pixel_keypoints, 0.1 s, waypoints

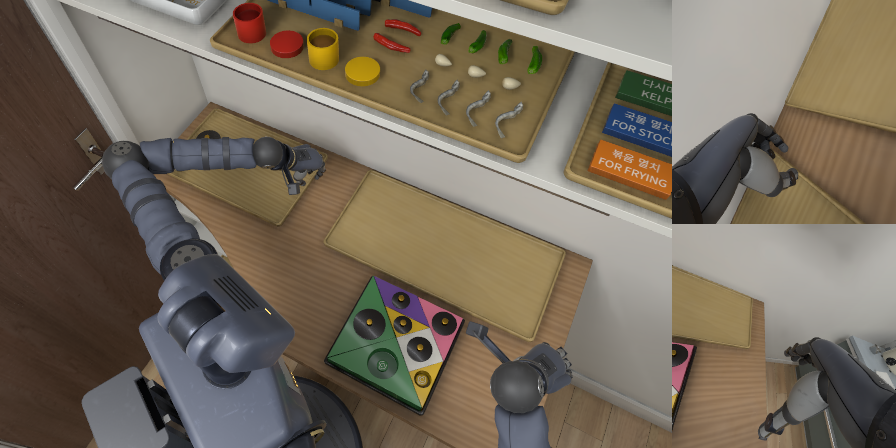R 349 275 948, 3 51 86, 84 -49 26, 96, tips 15 -12 123, 21 106 124, 4 106 125, -13 107 122, -28 104 102. L -70 -122 1392, -5 39 92, -88 42 -22, 15, tips 15 -26 124, 15 -68 126, 6 -44 74, -10 -40 66, -22 -39 59. Base. Camera 2043, -3 -51 -86

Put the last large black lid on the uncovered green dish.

R707692500t500500500 L449370530447408528455402527t500500500i500501500m500500500r500500499l501500500 B500500500
